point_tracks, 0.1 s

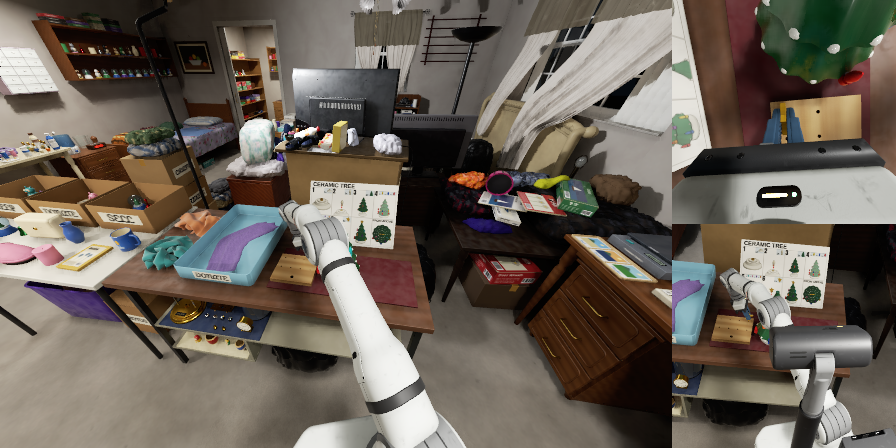R -99 132 959, 34 81 48, -17 55 -82, 7. Camera 715, 0 -82 -57
0: (300.3, 231.7, 0.901)
1: (312.8, 251.7, 0.970)
2: (311.2, 256.0, 0.948)

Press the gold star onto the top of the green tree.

0: (300.3, 224.2, 0.874)
1: (312.9, 246.0, 0.939)
2: (311.7, 249.1, 0.923)
